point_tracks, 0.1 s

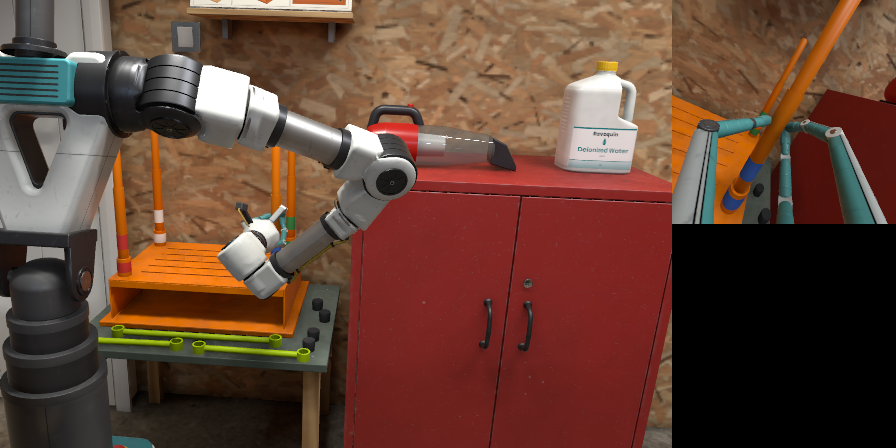R -143 -17 1442, 18 -29 94, 98 8 -17, 13, tips 0 -28 198, 4 4 199, -3 4 199. Base. Camera 1154, 3 -96 -28
0: (264.8, 230.4, 1.330)
1: (272.6, 215.8, 1.445)
2: (285.2, 216.8, 1.440)
3: (0.000, -0.028, 0.198)
4: (0.004, 0.004, 0.199)
5: (-0.003, 0.004, 0.199)
base: (0.000, 0.000, 0.000)

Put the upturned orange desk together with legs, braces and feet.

0: (264.8, 234.7, 1.332)
1: (266.1, 219.7, 1.450)
2: (291.7, 221.7, 1.439)
3: (0.000, 0.006, 0.186)
4: (-0.037, -0.021, 0.172)
5: (0.037, -0.021, 0.172)
